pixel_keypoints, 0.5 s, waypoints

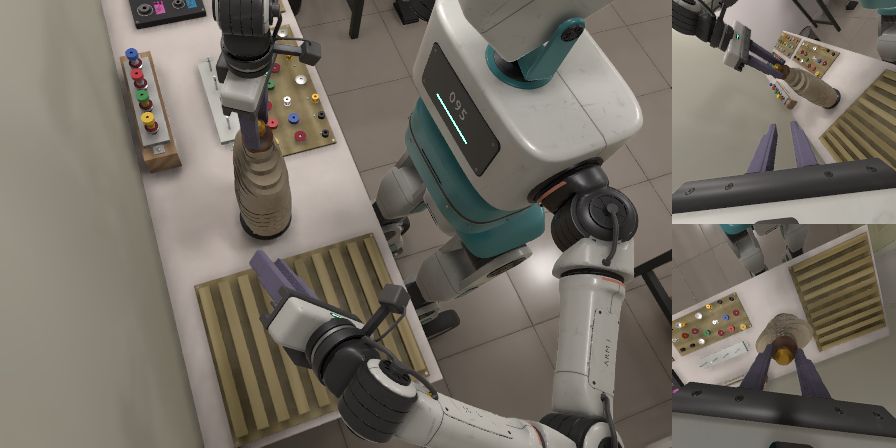R -134 -159 845, -8 40 91, -20 89 -41, 42. L -90 57 680, -50 -44 74, 65 37 66, 25. Base. Camera 1057, 8 -39 -92

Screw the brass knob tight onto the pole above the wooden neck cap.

R415288501422343496419373506 L474637500
